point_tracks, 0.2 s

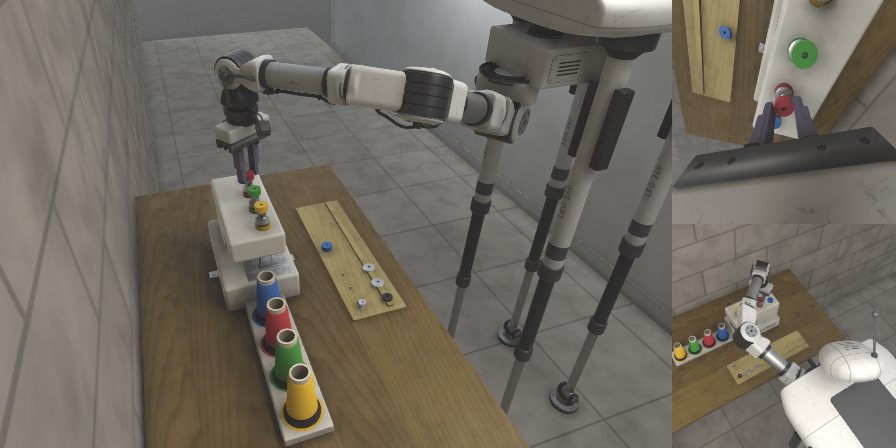R -192 -114 1076, -1 81 58, -62 45 -64, 26. Base. Camera 775, 0 -81 -58
0: (241.2, 119.3, 1.006)
1: (254.5, 166.7, 1.090)
2: (239.0, 174.9, 1.061)
base: (0.000, 0.000, 0.000)

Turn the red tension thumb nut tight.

0: (241.2, 118.9, 1.005)
1: (254.1, 166.5, 1.089)
2: (239.3, 174.3, 1.061)
